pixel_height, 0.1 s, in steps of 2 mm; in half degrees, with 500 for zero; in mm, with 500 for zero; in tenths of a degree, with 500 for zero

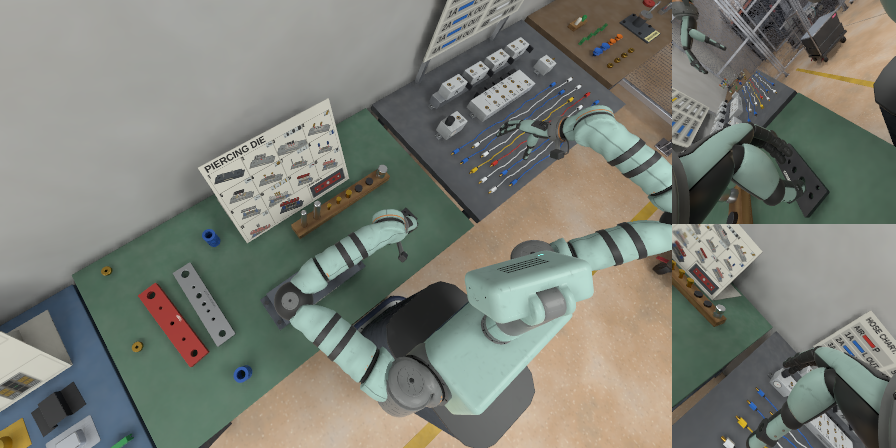R 573 722 539, 0 100 0, -60 0 80, 81, tips 13 -10 103, 20 89 104, 5 90 105. L 270 880 312, 0 100 -1, -80 -1 -60, 32, tips 13 -17 104, 20 -61 105, 6 -61 105. Base. Camera 1844, 8 93 36, 100 -8 0

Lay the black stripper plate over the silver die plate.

R512144561500500500500t500500500i500500500m500500500 L400233482500500500499t500500500i500501500m500501500 B497486500
